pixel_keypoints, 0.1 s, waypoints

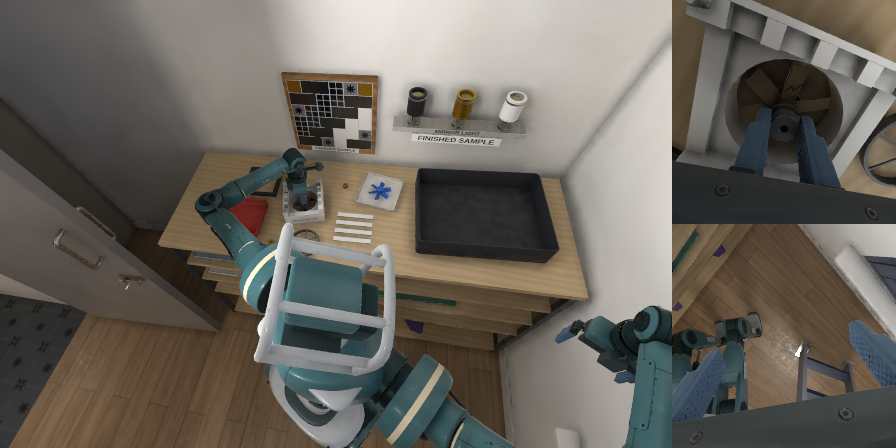R 537 281 695, 7 54 84, 74 53 -41, 110. L -126 -100 1264, 6 54 84, 21 81 -54, 23. Base. Camera 1055, -7 -54 -84

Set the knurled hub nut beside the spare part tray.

R789676500 L462427496467461501467456491 B500500500
